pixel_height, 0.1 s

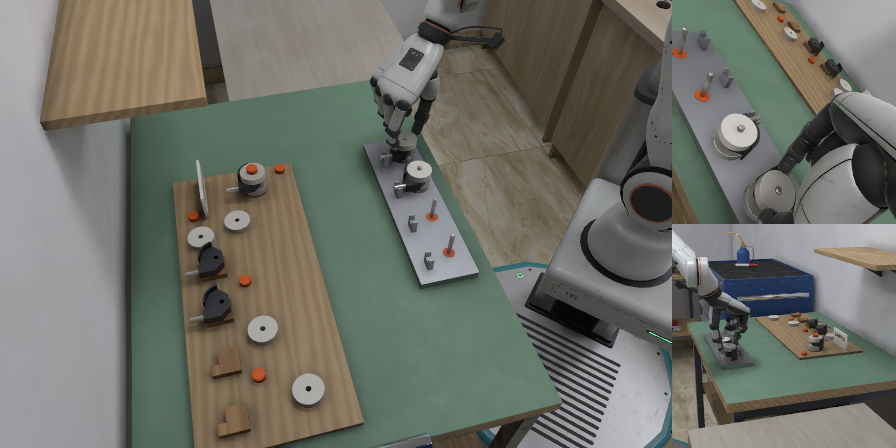R 140 751 872, 0 100 0, -71 0 -71, 29, tips 21 32 176, 21 100 178, 9 64 89, -14 60 80, -31 59 73. Base. Camera 827, -1 77 64, 100 1 0

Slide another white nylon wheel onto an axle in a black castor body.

R406125104500500500506t500495500i500505500m500499505r500498503l500499504 B500500500
